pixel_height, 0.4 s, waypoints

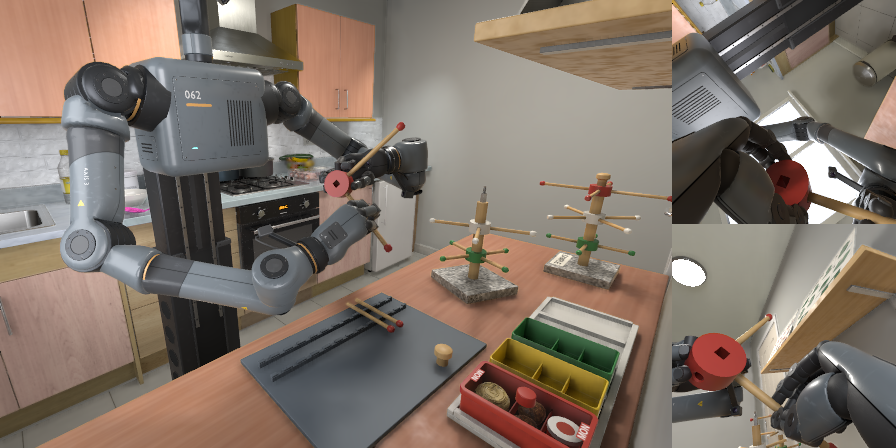R 54 189 649, 49 17 85, 62 -75 -21, 2, tips 15 38 123, 24 58 125, 6 57 124, -14 43 56. L 12 132 704, -41 13 -90, 90 -8 -42, 46, tips 18 -16 123, 26 -78 125, 6 -78 125, -14 -43 56. Base. Camera 474, 0 30 95, 100 0 0

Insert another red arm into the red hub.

R366212295493495484498t508537480i498479490m500481489r500500500 L342185340500499500485t505460488i498524495m500523493r500500500 B500500500
